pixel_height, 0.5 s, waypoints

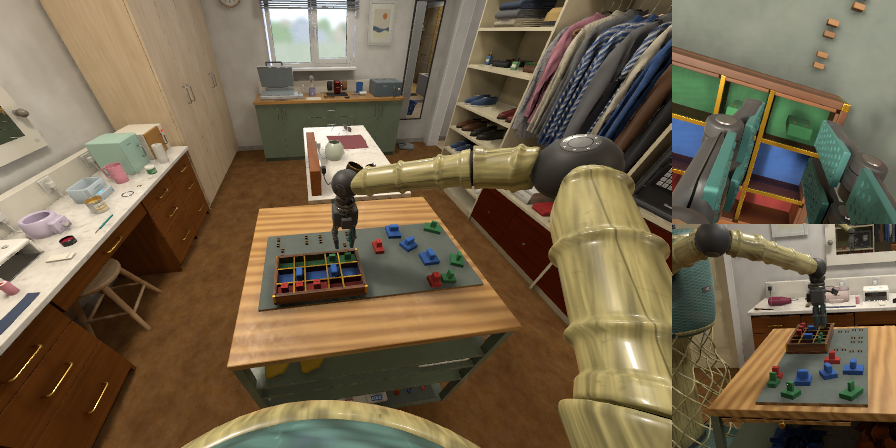R 27 582 616, -1 100 1, 99 1 13, 40. Base. Camera 720, 0 63 77, 100 0 0

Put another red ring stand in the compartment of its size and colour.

R377232107500500499500 B500500500
